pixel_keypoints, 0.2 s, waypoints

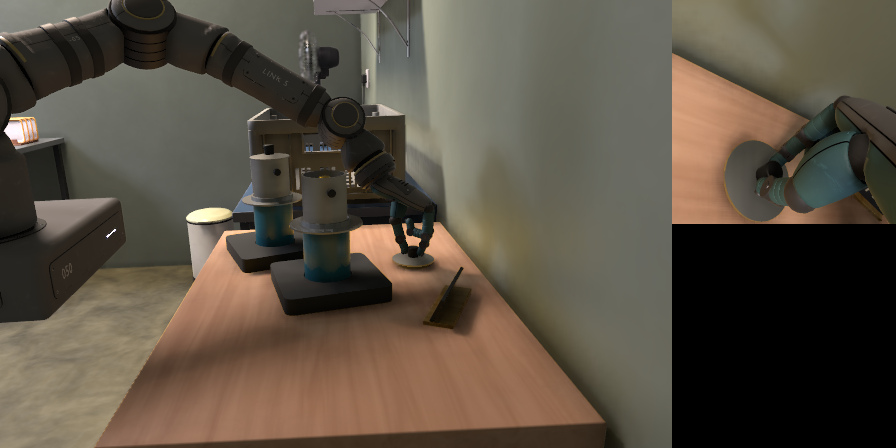R 118 36 799, 6 96 26, 88 7 -46, 5, tips 13 26 105, 13 50 106, 5 37 58. Base. Camera 282, -3 -96 -27

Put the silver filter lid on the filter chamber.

R575401495569517493582520496t501511497i502489497m500500497 B500500500
